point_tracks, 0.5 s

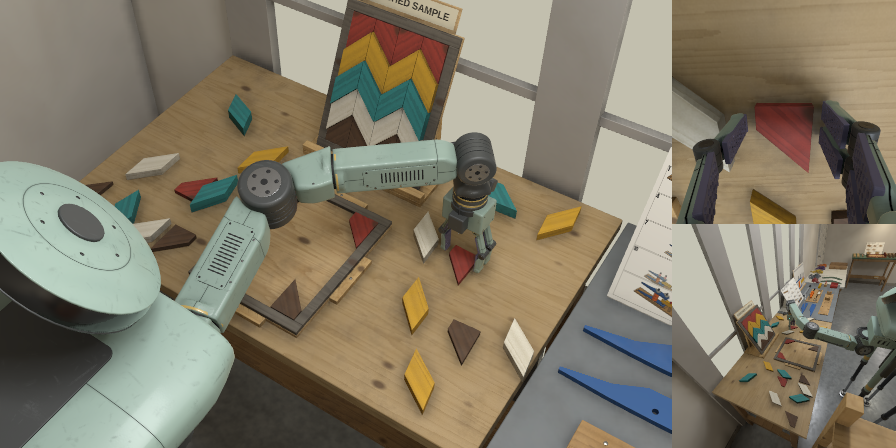R 247 52 1694, 3 67 74, 80 43 -43, 69. Base. Camera 2177, -3 -67 -74
0: (467.8, 207.5, 1.605)
1: (443.4, 239.9, 1.713)
2: (482.8, 260.3, 1.675)
base: (0.000, 0.000, 0.000)

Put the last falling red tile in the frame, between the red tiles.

0: (467.9, 208.4, 1.606)
1: (447.4, 242.7, 1.710)
2: (478.8, 259.0, 1.680)
